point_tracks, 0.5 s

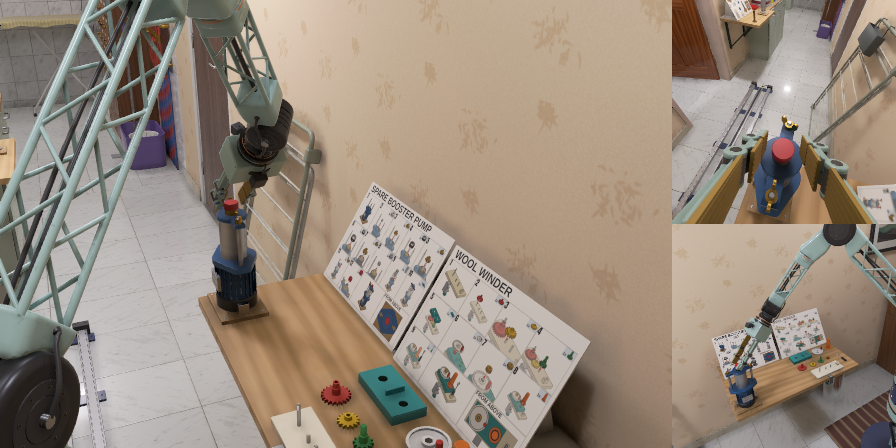R -254 -65 1656, -36 40 84, 86 -20 47, 54. Base. Camera 913, 0 -92 -40
0: (242.6, 173.1, 1.555)
1: (216.2, 198.9, 1.639)
2: (244.5, 193.3, 1.674)
base: (0.000, 0.000, 0.000)

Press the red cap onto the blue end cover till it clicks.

0: (250.4, 151.4, 1.489)
1: (222.5, 179.5, 1.572)
2: (251.9, 174.1, 1.607)
